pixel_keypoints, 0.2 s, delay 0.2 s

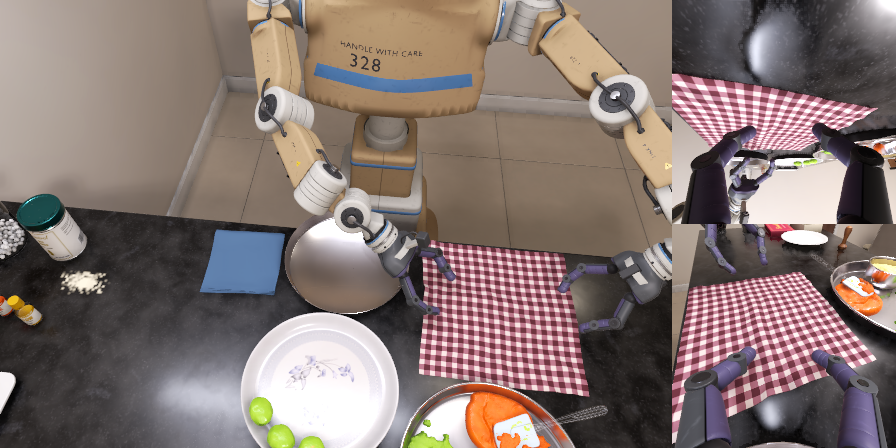R 200 129 918, 72 65 24, -48 71 -51, 65, tips 0 -41 146, 0 41 146. L 447 153 898, -62 56 55, 20 79 -58, 65, tips 0 41 146, 0 -41 147. Camera 867, 0 -59 -81

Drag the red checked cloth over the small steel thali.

R556558537608586533593641530t500499500i500500500 L787588528739662534720606529t500500500i500500499
